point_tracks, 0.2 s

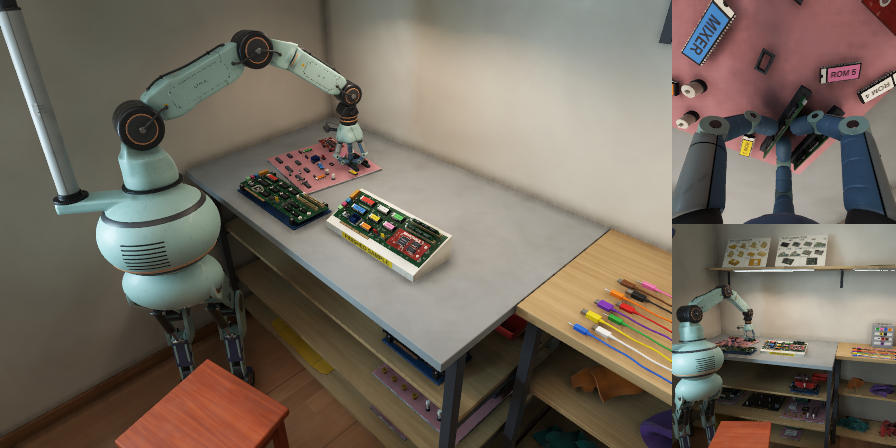R 52 -216 1730, 6 83 55, 86 -32 39, 16, tips 0 -16 132, 14 8 132, -14 8 133. Base. Camera 805, -6 -83 -55
0: (348.3, 129.7, 1.664)
1: (345.5, 163.1, 1.723)
2: (354.3, 160.2, 1.738)
3: (0.000, -0.016, 0.132)
4: (0.014, 0.008, 0.132)
5: (-0.014, 0.008, 0.133)
base: (0.000, 0.000, 0.000)

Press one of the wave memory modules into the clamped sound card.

0: (348.3, 130.1, 1.665)
1: (345.4, 163.5, 1.724)
2: (354.3, 160.6, 1.739)
4: (0.014, 0.008, 0.133)
